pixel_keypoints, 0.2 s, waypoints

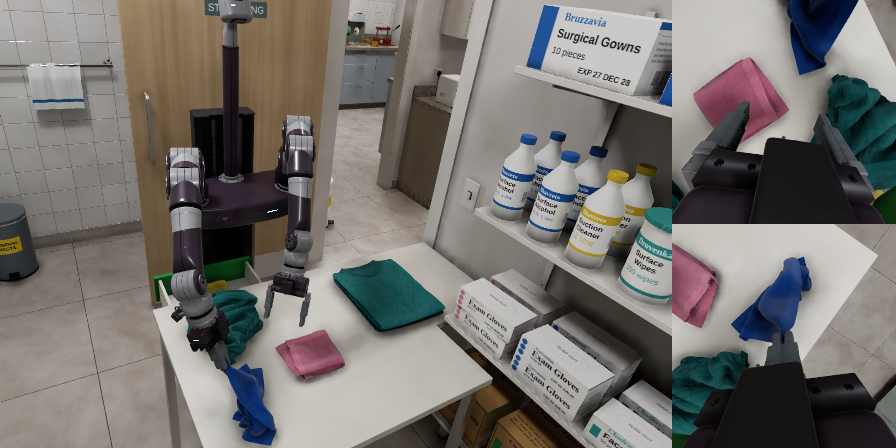R -276 336 1122, 24 89 39, -29 45 -85, 4. L -147 268 1326, -19 98 8, -97 -20 15, 94. Base. Camera 1815, 10 -87 -48

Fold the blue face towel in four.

R370631490389688487386695493 L457575504430629503468642502 B500500500
